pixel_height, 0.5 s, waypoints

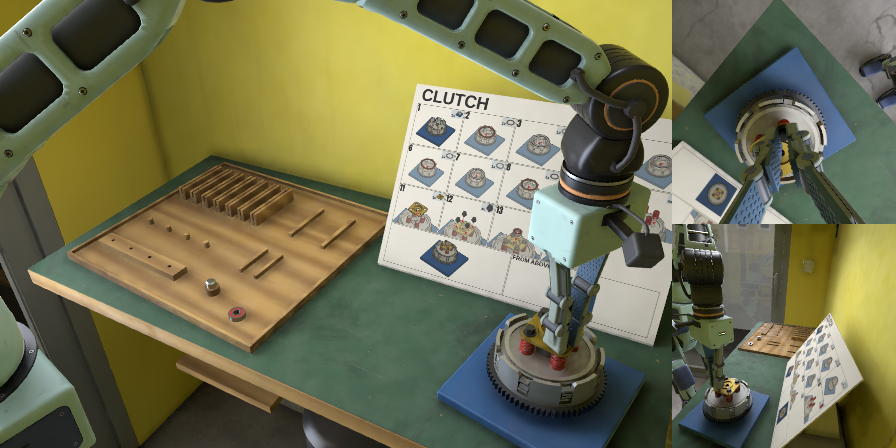R 229 479 497, 0 100 0, -88 0 -47, 9. Base. Camera 610, -3 54 84, 100 6 0

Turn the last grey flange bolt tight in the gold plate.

R563329131499623500497 B500500500
